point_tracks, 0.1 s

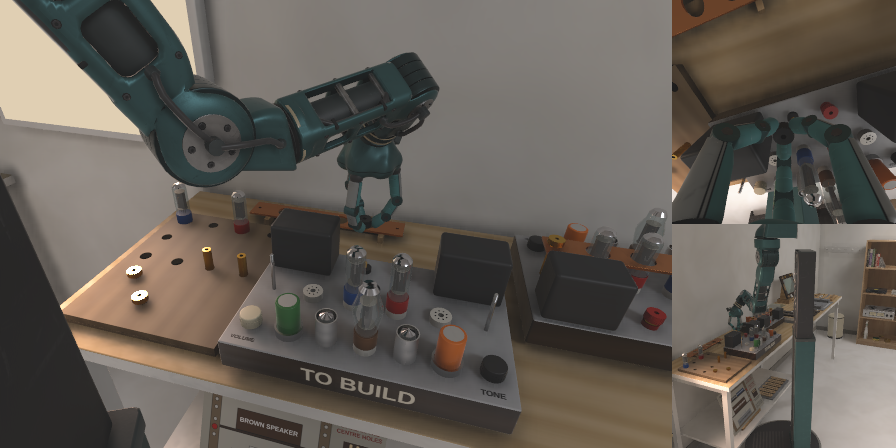R 50 -8 680, -2 85 53, 46 47 -75, 17, tips 0 -16 151, 13 8 152, -16 9 152. Base. Camera 497, 2 -85 -52
0: (369.3, 151.0, 0.617)
1: (359.2, 213.1, 0.694)
2: (370.4, 223.2, 0.666)
3: (0.000, -0.016, 0.151)
4: (0.013, 0.008, 0.152)
5: (-0.016, 0.009, 0.152)
base: (0.000, 0.000, 0.000)

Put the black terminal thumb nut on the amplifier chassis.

0: (371.2, 170.9, 0.611)
1: (362.7, 233.6, 0.682)
2: (370.0, 239.9, 0.667)
3: (0.000, -0.001, 0.144)
4: (-0.007, -0.003, 0.140)
5: (0.005, -0.003, 0.139)
